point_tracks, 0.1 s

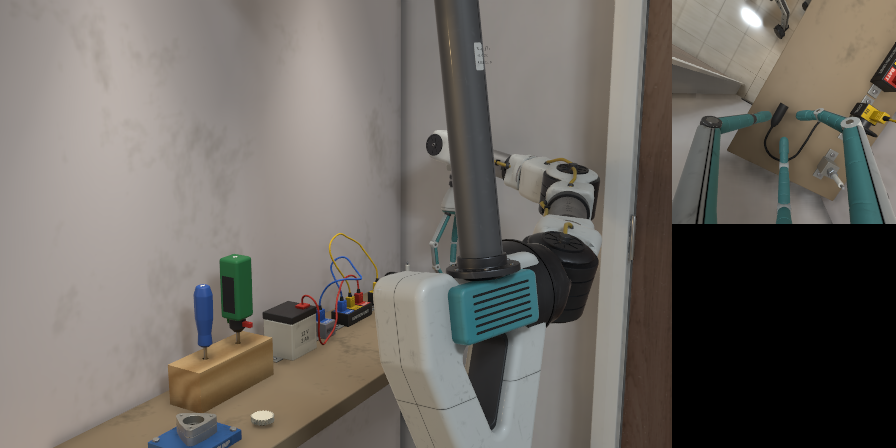R 264 121 1870, -8 99 7, -85 -10 52, 44, tips 0 -28 199, 24 14 200, -25 14 200. Base. Camera 590, -2 -98 -22
0: (457.9, 223.8, 1.863)
1: (466.6, 279.2, 1.854)
2: (440.2, 275.4, 1.887)
3: (0.000, -0.028, 0.199)
4: (0.024, 0.014, 0.200)
5: (-0.025, 0.014, 0.200)
base: (0.000, 0.000, 0.000)

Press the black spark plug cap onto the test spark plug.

0: (457.6, 227.7, 1.864)
1: (466.3, 283.0, 1.855)
2: (440.0, 279.2, 1.888)
4: (0.024, 0.014, 0.199)
5: (-0.024, 0.014, 0.200)
